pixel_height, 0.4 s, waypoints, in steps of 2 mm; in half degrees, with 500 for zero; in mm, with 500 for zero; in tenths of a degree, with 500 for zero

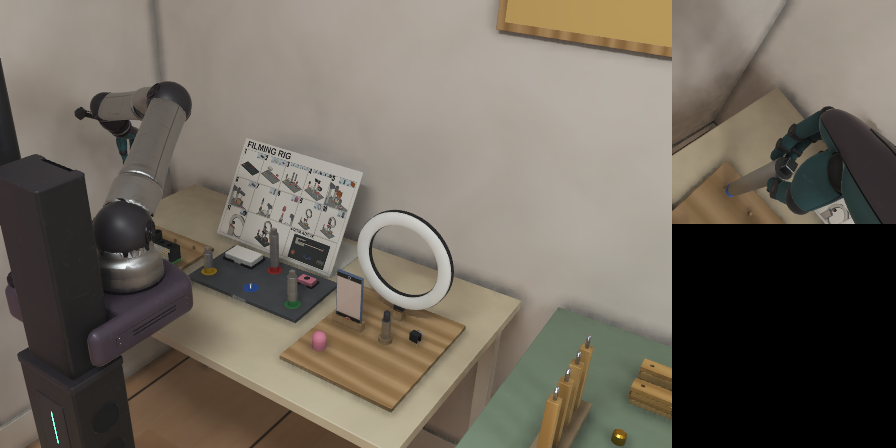R -572 815 1869, 0 100 0, 29 0 96, 17, tips 14 28 124, 24 59 126, 6 61 125, -10 43 56, -22 41 51. Base. Camera 1781, 1 47 88, 100 -2 0

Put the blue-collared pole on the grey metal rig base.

R173167489500501501486t502520494i498488496m500492497r500500500l501499501 B500500500
